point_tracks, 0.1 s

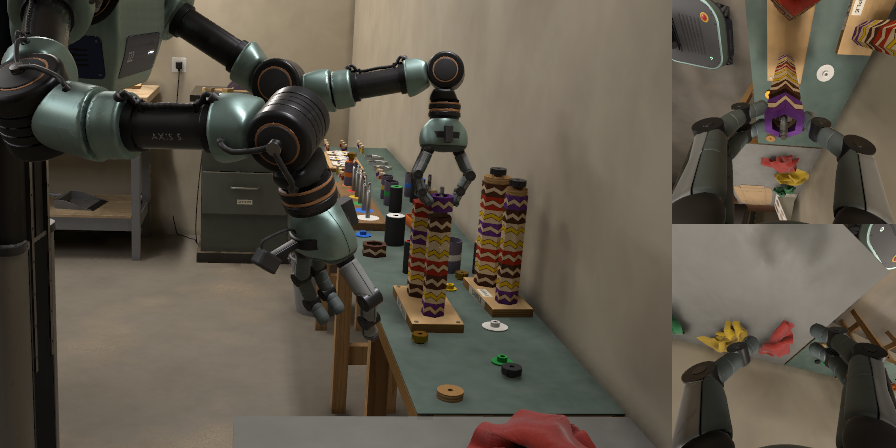R 13 105 1003, 26 85 45, -60 -22 77, 57, tips 0 -37 145, 12 36 147, -12 36 146. L 197 -49 1669, -3 100 4, 99 3 14, 34, tips 0 26 145, 12 -25 146, -12 -25 146. Base. Camera 594, 5 -97 -24
0: (318.1, 225.1, 0.949)
1: (368.1, 326.7, 0.973)
2: (326.4, 306.0, 1.032)
3: (0.000, -0.037, 0.145)
4: (0.012, 0.036, 0.147)
5: (-0.012, 0.036, 0.146)
10: (442.8, 132.5, 1.665)
11: (454.5, 197.2, 1.673)
12: (426.4, 196.3, 1.666)
13: (0.000, 0.026, 0.145)
14: (0.012, -0.025, 0.146)
15: (-0.012, -0.025, 0.146)
base: (0.000, 0.000, 0.000)

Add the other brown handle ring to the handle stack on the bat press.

0: (318.0, 225.2, 0.949)
1: (368.3, 327.0, 0.973)
2: (326.2, 306.1, 1.032)
3: (0.000, -0.038, 0.145)
4: (0.012, 0.037, 0.147)
5: (-0.012, 0.037, 0.147)
10: (442.1, 138.3, 1.667)
11: (450.1, 202.8, 1.674)
12: (429.7, 202.2, 1.669)
13: (0.000, 0.005, 0.138)
14: (0.012, -0.007, 0.141)
15: (-0.012, -0.008, 0.141)
